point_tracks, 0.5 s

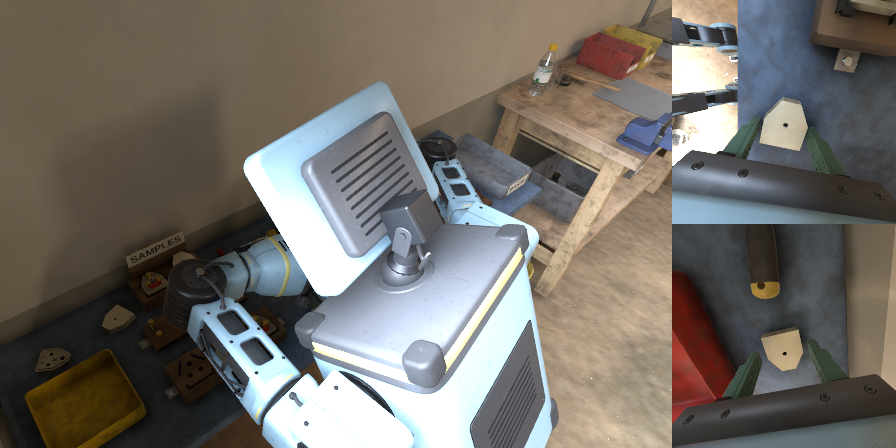R -57 -52 1418, -7 73 68, -66 -54 51, 64. L -32 222 1165, -7 73 68, -60 -57 55, 64. Base. Camera 973, 7 -73 -68
0: (317.7, 173.5, 1.337)
1: (325.0, 213.3, 1.396)
2: (306.8, 198.4, 1.440)
10: (324.8, 282.0, 1.084)
11: (312.1, 302.3, 1.189)
12: (332.3, 325.6, 1.142)
base: (0.000, 0.000, 0.000)

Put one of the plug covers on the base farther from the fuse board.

10: (324.8, 282.0, 1.084)
11: (314.6, 305.0, 1.183)
12: (329.7, 322.6, 1.147)
